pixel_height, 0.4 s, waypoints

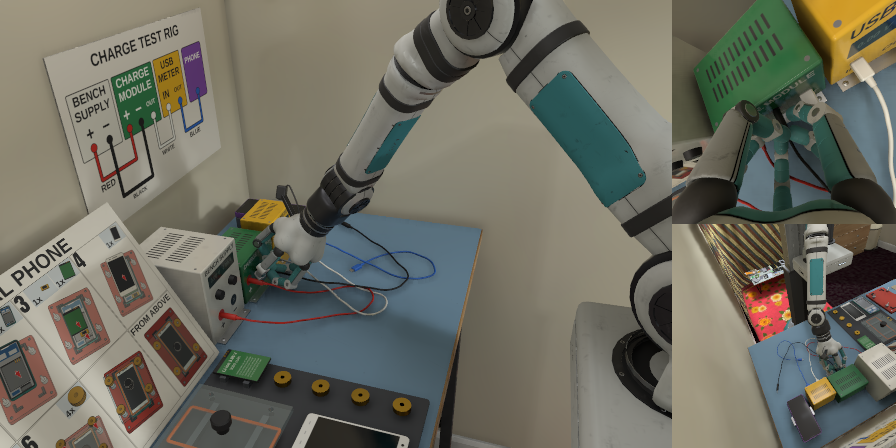R -150 605 888, -61 77 20, 73 64 -24, 1, tips 0 -1 126, 17 -5 147, 9 8 132, -9 7 134, -17 -5 146. Base. Camera 647, -2 50 87, 100 4 0

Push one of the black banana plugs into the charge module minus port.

R268270043500500500516t500500500i506498500m507514506r494513504l494498500 B500500500
